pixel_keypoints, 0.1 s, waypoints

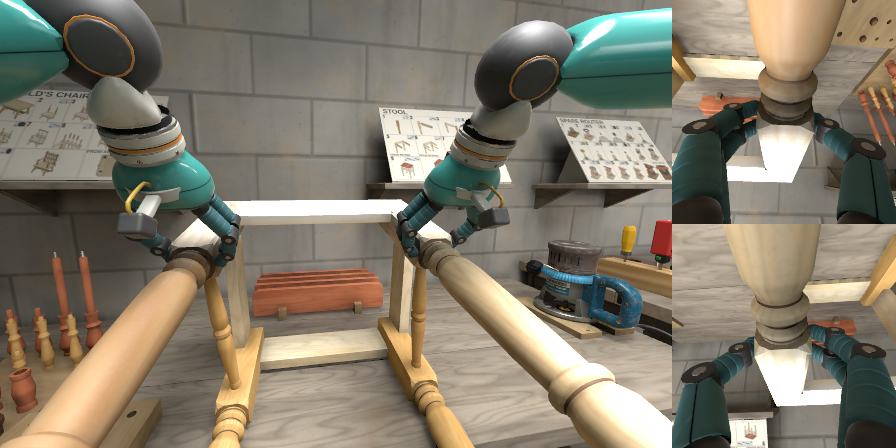R 149 30 387, -9 73 68, -99 2 -14, 46, tips 0 -32 145, 12 31 146, -12 31 146. L -190 38 337, -9 73 68, -99 2 -15, 46, tips 0 32 145, 12 -30 146, -12 -31 146. Base. Head -15 8. Camera 1086, 0 -99 -15

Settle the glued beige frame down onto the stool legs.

R627422506609520500579521508t500531488i500476493m500475493 L331419508344534510383532503t500468488i500525492m500525492 B500500500 E502503
